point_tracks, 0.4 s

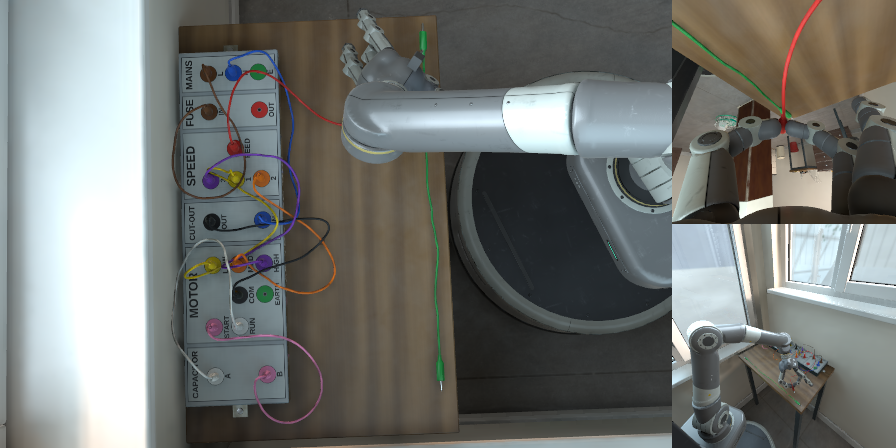R 114 -242 1344, 22 -40 89, -83 -55 -4, 4, tips 0 -16 158, 30 96 175, 0 12 160, -30 105 172. Base. Camera 1373, -1 -12 -99
0: (395.6, 89.0, 1.237)
1: (414.3, 72.9, 1.344)
2: (401.5, 64.4, 1.343)
3: (0.000, -0.016, 0.158)
4: (0.030, 0.096, 0.175)
5: (0.000, 0.012, 0.160)
6: (-0.030, 0.105, 0.172)
base: (0.000, 0.000, 0.000)

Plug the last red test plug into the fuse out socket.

0: (390.5, 62.9, 1.170)
1: (389.7, 68.0, 1.290)
2: (379.2, 59.8, 1.288)
3: (0.000, -0.004, 0.152)
4: (0.030, 0.095, 0.176)
5: (0.000, -0.006, 0.150)
6: (-0.030, 0.102, 0.174)
